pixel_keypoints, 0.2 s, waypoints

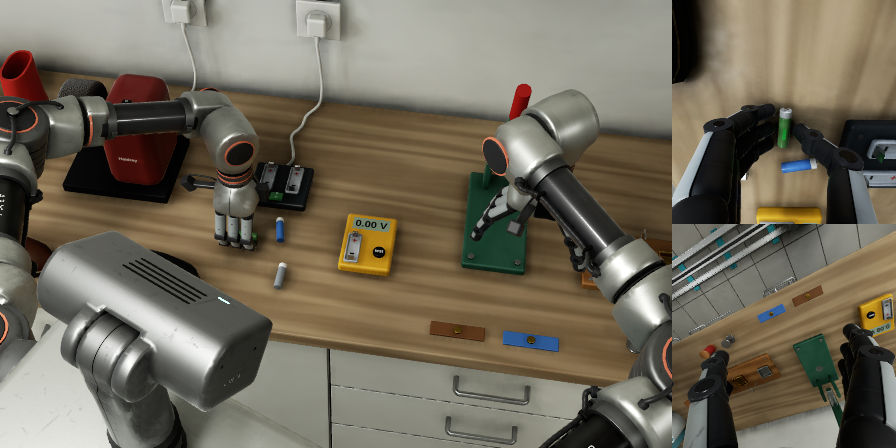R 280 25 1316, 1 63 78, -86 -39 32, 126, tips 0 -75 145, 23 74 147, 0 74 147, -23 74 147. L -165 13 1625, 1 63 78, 23 -76 61, 20, tips 0 19 145, 23 -18 147, 0 -18 147, -23 -18 147. Camera 1285, -1 -63 -78

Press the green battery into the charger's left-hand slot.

R706441501 L401445501408505497405517505t500493500i500508500m500508500r500508500
